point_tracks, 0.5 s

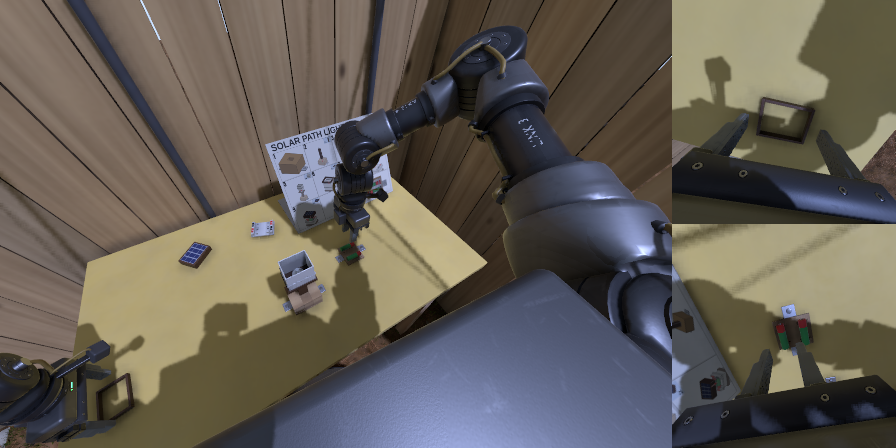R 39 27 672, 0 64 77, 49 67 -56, 34. L -479 361 463, 0 64 77, 60 62 -51, 95. Base. Camera 622, 0 -64 -77
0: (350.4, 203.9, 0.579)
1: (343.7, 226.0, 0.686)
2: (353.0, 238.5, 0.657)
10: (44.8, 395.4, 0.371)
11: (104.9, 428.1, 0.434)
12: (100.7, 371.4, 0.493)
base: (0.000, 0.000, 0.000)

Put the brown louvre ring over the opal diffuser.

0: (350.6, 203.8, 0.579)
1: (343.8, 226.0, 0.687)
2: (353.1, 238.5, 0.657)
10: (56.8, 396.1, 0.387)
11: (112.1, 416.9, 0.460)
12: (108.9, 381.3, 0.498)
